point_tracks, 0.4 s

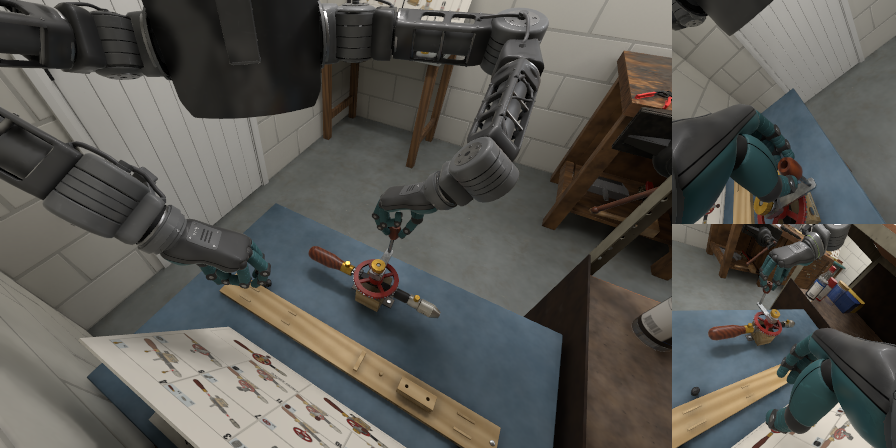R -162 88 491, -1 68 73, 100 -4 4, 42, tips 15 18 124, 23 76 125, 6 76 125, -10 40 66. L 122 11 619, -6 71 70, 87 38 -32, 16, tips 15 -30 124, 24 -62 125, 6 -59 125, -10 -43 56. Base. Camera 614, 1 -68 -73
0: (215.7, 227.2, 0.404)
1: (217.2, 277.3, 0.490)
2: (255.6, 275.6, 0.493)
3: (0.015, 0.018, 0.124)
4: (0.023, 0.076, 0.125)
5: (0.006, 0.076, 0.125)
6: (-0.010, 0.040, 0.066)
10: (406.7, 181.6, 0.535)
11: (401.8, 231.9, 0.613)
12: (385.8, 225.3, 0.624)
13: (0.015, -0.030, 0.124)
14: (0.024, -0.062, 0.125)
15: (0.006, -0.059, 0.125)
16: (-0.010, -0.043, 0.056)
base: (0.000, 0.000, 0.000)

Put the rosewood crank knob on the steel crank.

0: (215.9, 227.3, 0.404)
1: (217.3, 277.4, 0.490)
2: (255.7, 275.6, 0.493)
4: (0.023, 0.075, 0.125)
6: (-0.010, 0.041, 0.065)
10: (406.6, 183.7, 0.536)
11: (398.1, 232.1, 0.617)
12: (389.0, 228.3, 0.623)
13: (0.017, -0.041, 0.121)
14: (0.022, -0.055, 0.123)
15: (0.006, -0.057, 0.123)
16: (-0.010, -0.042, 0.056)
